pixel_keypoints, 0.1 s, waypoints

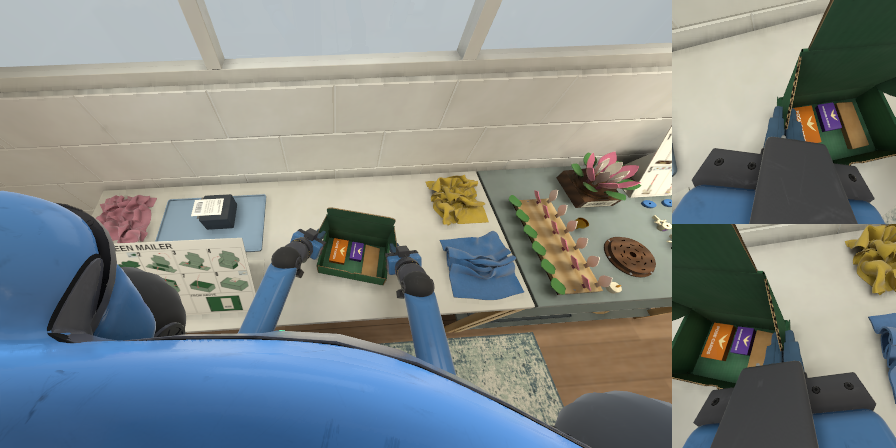R 194 81 860, -4 -33 94, 99 -12 0, 6. L -55 36 886, 34 -27 90, 87 45 -19, 6. Base. Head 13 60. Camera 930, 0 -50 -86

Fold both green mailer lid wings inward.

R560567507552537503557537502 L472541502487520503483517500 B500500500 E499500
